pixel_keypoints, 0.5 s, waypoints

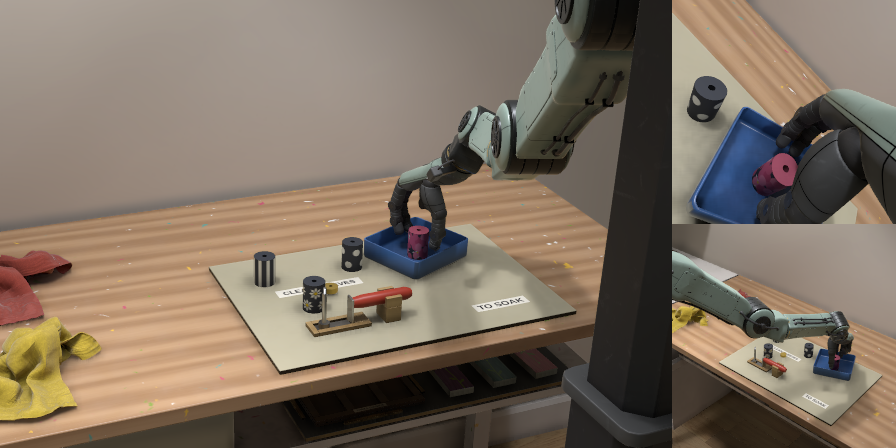R 151 16 2039, -2 90 43, -61 -35 71, 64, tips 20 14 149, 31 97 150, 8 98 150, -13 49 79. Base. Camera 933, 2 -91 -42

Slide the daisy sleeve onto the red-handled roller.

R584394491596497492566475490t500500500i500500500m500500500r500500500 B500500500
